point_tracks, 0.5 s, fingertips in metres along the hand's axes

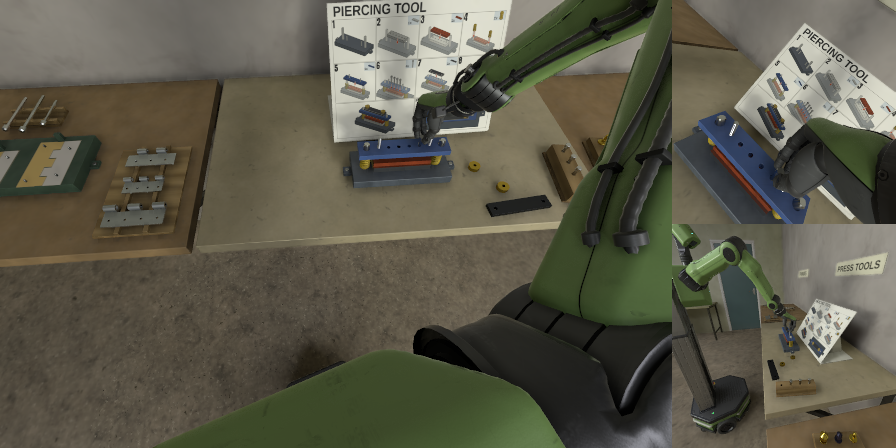R 204 -206 724, 0 53 85, -31 -81 50, 5, tips 15 36 124, 24 58 126, 7 54 126, -10 41 62. Base. Camera 633, 0 -51 -86
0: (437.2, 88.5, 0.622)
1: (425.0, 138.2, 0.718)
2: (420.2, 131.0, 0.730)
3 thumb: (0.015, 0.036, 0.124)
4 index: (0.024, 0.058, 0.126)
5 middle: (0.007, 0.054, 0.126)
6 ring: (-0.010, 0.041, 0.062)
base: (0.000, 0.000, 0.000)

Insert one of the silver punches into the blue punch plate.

0: (435.1, 95.7, 0.635)
1: (422.6, 142.8, 0.733)
2: (418.8, 137.0, 0.742)
3 thumb: (0.015, 0.040, 0.123)
4 index: (0.023, 0.055, 0.125)
5 middle: (0.007, 0.053, 0.125)
6 ring: (-0.010, 0.041, 0.063)
